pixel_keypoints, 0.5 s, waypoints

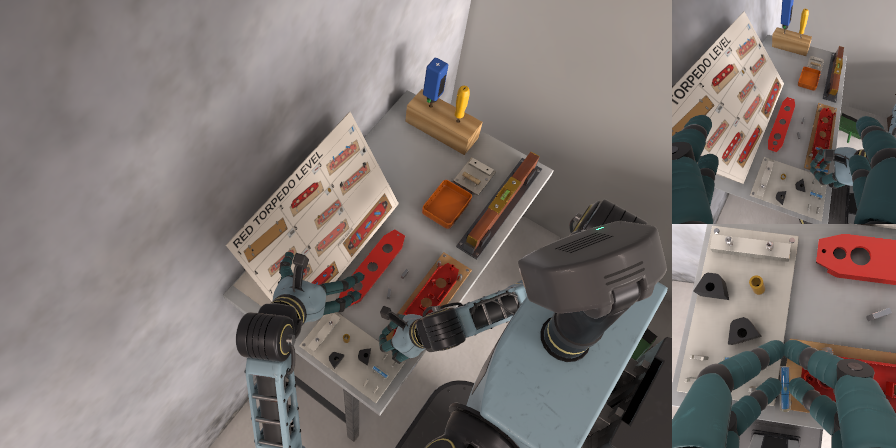R 122 253 1390, -36 25 90, 48 -77 41, 0, tips 19 -6 130, 19 7 130, -19 12 131, -19 -10 131. L -26 93 1118, 35 -32 88, 93 25 -27, 112, tips 19 66 131, 19 -66 131, -19 -66 131, -19 66 131. Base. Camera 2204, -3 -48 -88

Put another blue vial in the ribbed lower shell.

R612573537586607529586595530t500501500i500496498m500493497r500506497 L458620500520592500452561500 B500500500
